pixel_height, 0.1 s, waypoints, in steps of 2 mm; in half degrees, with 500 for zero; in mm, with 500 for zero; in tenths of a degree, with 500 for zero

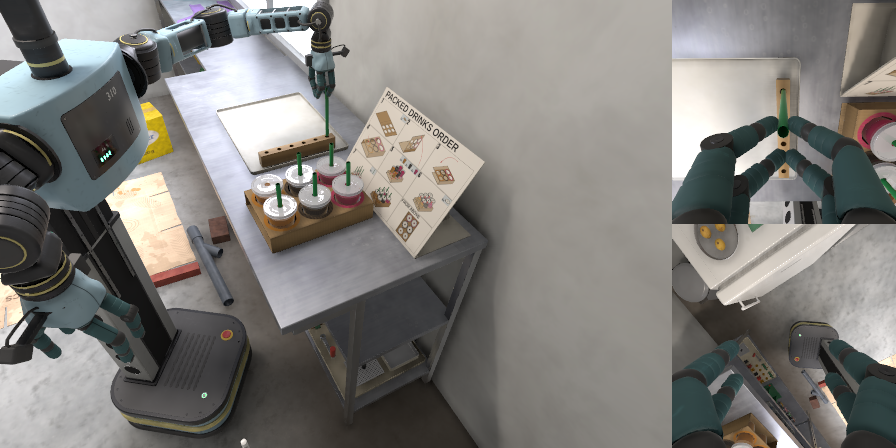R -328 510 285, 0 100 0, -100 0 5, 84, tips 18 -50 132, 19 50 131, -19 50 131, -19 -50 131. L -38 592 1193, 0 100 0, 44 0 -90, 6, tips 19 10 131, 19 -12 131, -19 -4 131, -19 8 131. Base. Camera 1698, 1 70 71, 100 -1 0

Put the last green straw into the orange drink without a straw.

R094340594501500500499i500500500m500500500r500500500 L315078582500499500494t500497499i500506498m500506497r500495498 B500500500
